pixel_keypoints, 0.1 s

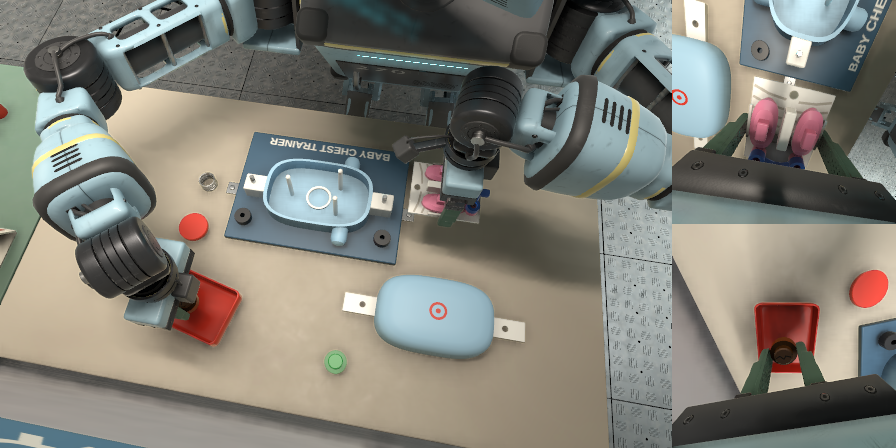R -231 117 682, 1 39 92, 17 -91 38, 34. L 176 -51 697, 3 38 92, 17 -91 37, 90. Base. Camera 741, -2 -38 -92

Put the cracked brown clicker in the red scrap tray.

R321581511346636510356589507 L629388500613406498608495501 B500500500
